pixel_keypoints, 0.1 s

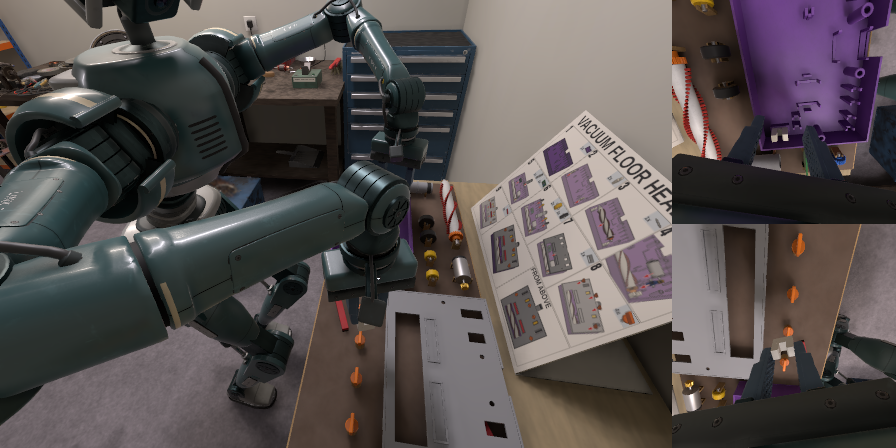R 44 130 443, 4 75 66, -98 15 -11, 25. L 138 -87 708, 4 75 66, -89 -28 37, 48. Base. Camera 507, -4 -75 -66

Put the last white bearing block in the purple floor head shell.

R548500604556582582532585592 L591377499569444495598450504 B500500500
